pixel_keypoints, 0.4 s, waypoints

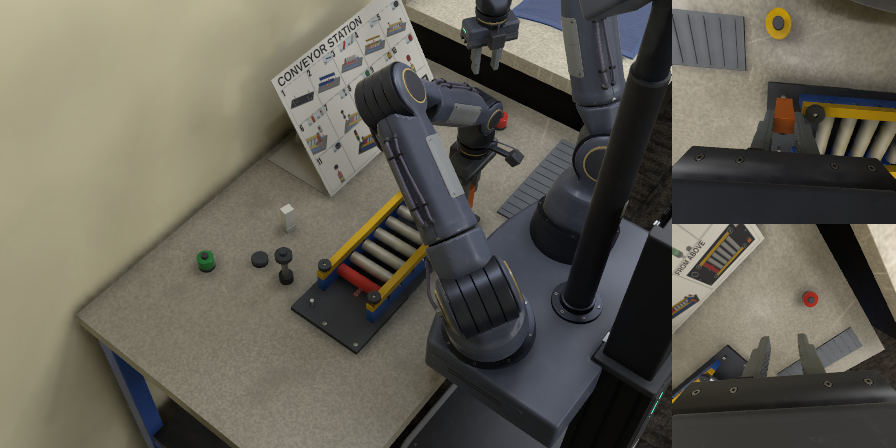R 322 -344 1863, 3 63 77, 96 -24 16, 34. L 273 -70 1778, 3 64 77, -64 60 -48, 23. Base. Camera 1447, -3 -63 -77

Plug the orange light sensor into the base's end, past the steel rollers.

R653195500 L636389501627453505633445498 B500500500
